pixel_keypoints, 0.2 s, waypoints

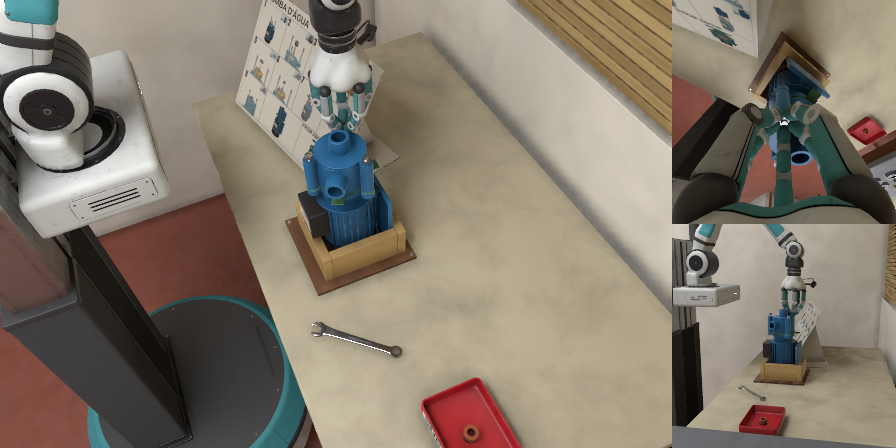R 14 -181 1032, 7 67 74, 7 74 -67, 10, tips 0 -13 147, 13 -5 147, 7 12 147, -8 10 147, -12 -4 147. Base. Camera 973, -8 -62 -78

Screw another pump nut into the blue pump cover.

R502257501508341497504351505t500503499i497502498m496497497r502495497l506501498 B500500500
